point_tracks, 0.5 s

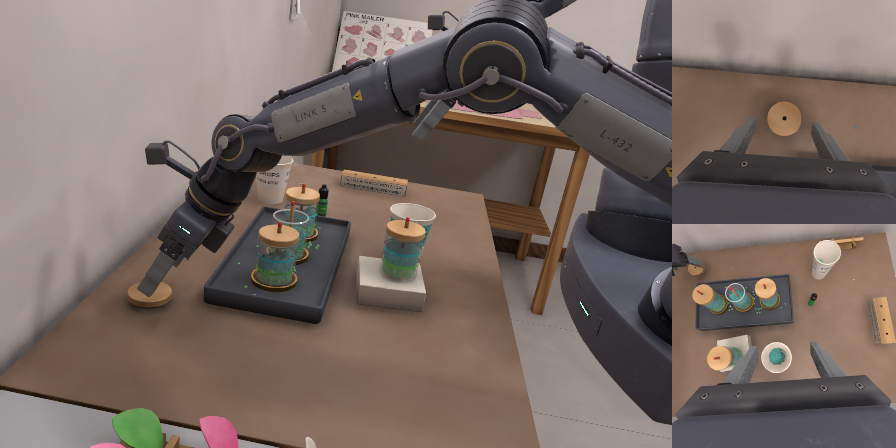R 143 -162 1028, -58 72 39, 15 -37 92, 74. L -236 63 837, -58 72 38, 15 -37 92, 80. Base. Camera 462, 12 -91 -39
0: (467.9, 67.2, 0.981)
1: (420.0, 132.8, 0.984)
2: (421.1, 119.8, 1.071)
10: (205.5, 204.8, 0.791)
11: (176.0, 254.3, 0.883)
12: (145.9, 286.4, 0.791)
base: (0.000, 0.000, 0.000)

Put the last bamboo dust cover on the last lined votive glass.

10: (194.5, 223.8, 0.805)
11: (165.6, 270.6, 0.896)
12: (135.5, 303.9, 0.805)
